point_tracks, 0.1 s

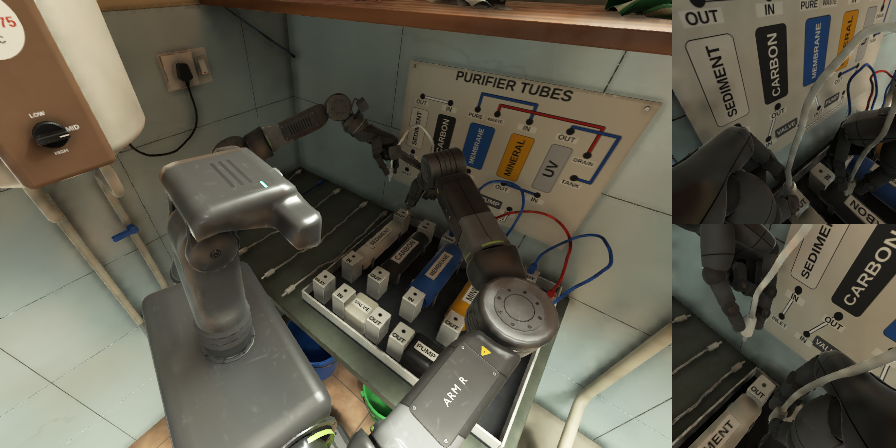R 201 -56 810, -23 64 73, 44 -60 67, 6, tips 14 35 124, 24 55 126, 6 56 125, -10 43 56, -22 42 51. L 153 -153 844, 26 95 16, -90 30 -31, 2, tips 14 -35 124, 16 -57 126, 7 -45 62, -10 -43 56, -22 -42 51. Base. Camera 1569, 0 -76 -65
0: (429.6, 167.5, 0.722)
1: (408.0, 204.8, 0.801)
2: (410.6, 199.5, 0.818)
3: (0.014, 0.035, 0.124)
4: (0.024, 0.055, 0.126)
5: (0.006, 0.056, 0.125)
6: (-0.010, 0.043, 0.056)
7: (-0.022, 0.042, 0.051)
10: (379.5, 125.8, 0.824)
11: (386.1, 169.6, 0.841)
12: (392.6, 167.7, 0.847)
13: (0.014, -0.035, 0.124)
14: (0.016, -0.057, 0.126)
15: (0.007, -0.045, 0.062)
16: (-0.010, -0.043, 0.056)
17: (-0.022, -0.042, 0.051)
base: (0.000, 0.000, 0.000)

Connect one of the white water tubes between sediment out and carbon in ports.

0: (443.9, 168.7, 0.742)
1: (422.1, 203.7, 0.826)
2: (424.2, 199.7, 0.838)
3: (0.017, 0.054, 0.118)
4: (0.021, 0.044, 0.122)
5: (0.005, 0.049, 0.121)
6: (-0.010, 0.042, 0.056)
7: (-0.021, 0.042, 0.051)
10: (387.7, 141.5, 0.858)
11: (395.0, 183.0, 0.877)
12: (400.6, 181.1, 0.883)
13: (0.020, -0.066, 0.110)
14: (0.022, -0.027, 0.111)
